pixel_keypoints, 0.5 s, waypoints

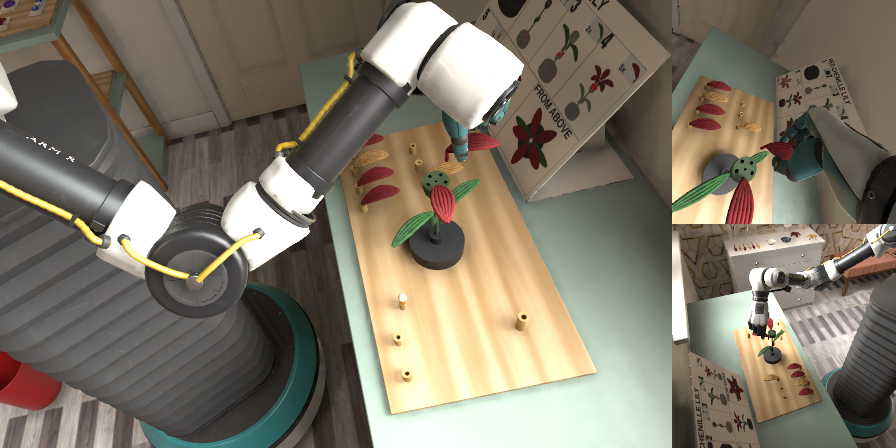R 173 -111 651, 20 56 81, 23 -83 51, 12, tips 15 28 124, 15 65 125, 6 44 70, -10 40 63, -21 40 57. Base. Camera 712, -16 -57 -80

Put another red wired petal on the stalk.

R624295441622417450625393447t500503499i500498500m500500500r500500500l500500500 B500500500
